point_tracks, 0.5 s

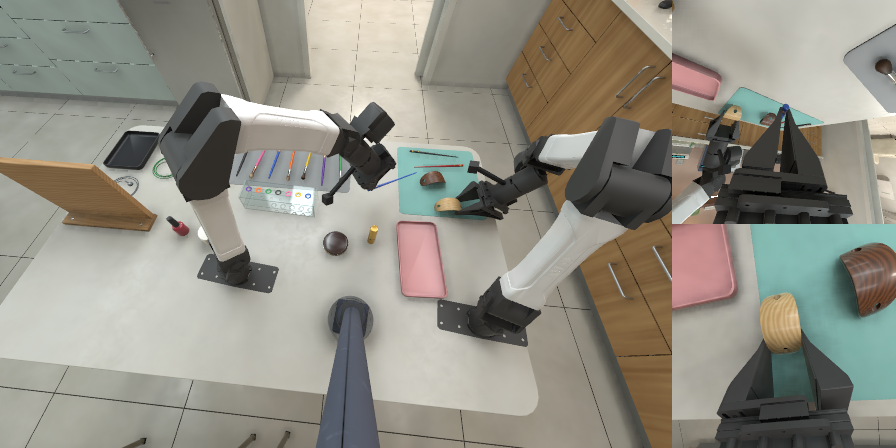R 347 -51 726, -51 42 75, 4 -86 50, 40. L 96 -102 701, 53 19 83, -40 -80 44, 6. Camera 628, 0 -49 -87
0: (497.8, 182.7, 0.636)
1: (458.4, 214.1, 0.711)
2: (454.1, 196.8, 0.741)
10: (348.6, 170.2, 0.601)
11: (367.4, 182.6, 0.706)
12: (371.8, 189.6, 0.695)

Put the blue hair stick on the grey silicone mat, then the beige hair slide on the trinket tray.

0: (497.9, 182.8, 0.636)
1: (458.4, 213.5, 0.712)
2: (454.4, 197.5, 0.740)
10: (339.4, 163.7, 0.594)
11: (351.6, 171.2, 0.708)
12: (357.4, 174.7, 0.702)
